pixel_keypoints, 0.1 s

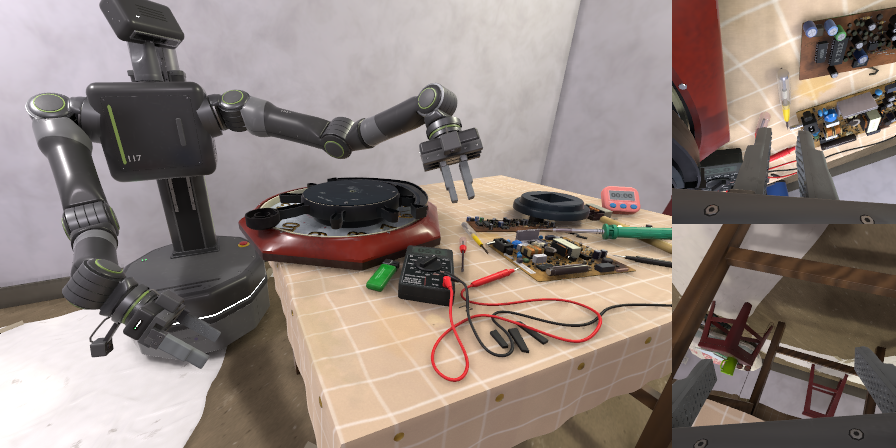R -229 216 535, 81 56 16, -22 3 98, 110. L 245 -57 588, 15 95 -26, 94 -22 -26, 19. Camera 795, -3 -93 -36

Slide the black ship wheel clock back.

R309627499 L609372499635449498614457498
